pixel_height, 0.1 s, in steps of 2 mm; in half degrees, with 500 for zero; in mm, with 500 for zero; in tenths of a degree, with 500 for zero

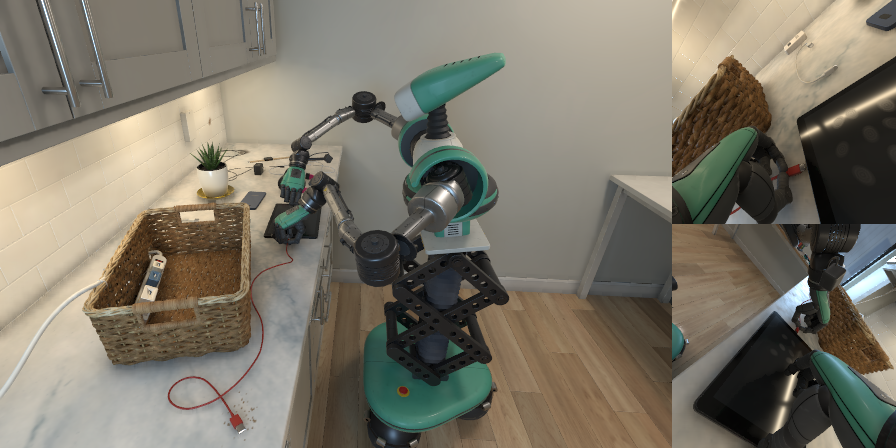R -137 560 1179, -16 99 -4, -2 -4 -100, 64, tips 15 -10 123, 15 95 127, 6 44 74, -10 40 66, -21 39 60. L -143 581 957, -6 99 -10, 98 8 19, 0, tips 15 -37 107, 19 -50 108, 6 -45 63, -10 -43 56, -22 -42 51. Base. Camera 1494, 0 47 88, 100 -1 0

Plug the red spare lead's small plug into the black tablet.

R294210461499500499486t504503500i501498500m500500500r500500500l500500500 L285245456500500500500t504490495i502508495m500500500r500500500l500500500 B500500500
